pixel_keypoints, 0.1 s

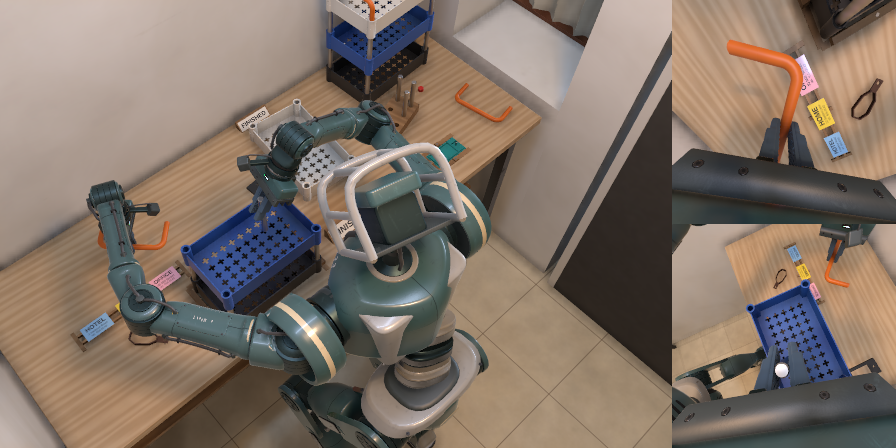R -172 -27 1529, -43 68 60, -51 -73 46, 13. L -502 53 1709, 0 55 84, -1 84 -55, 13. Base. Camera 2317, 1 -55 -84

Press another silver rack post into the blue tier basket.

R428442479409508480405498476 L282491500294536502296525498 B500500500
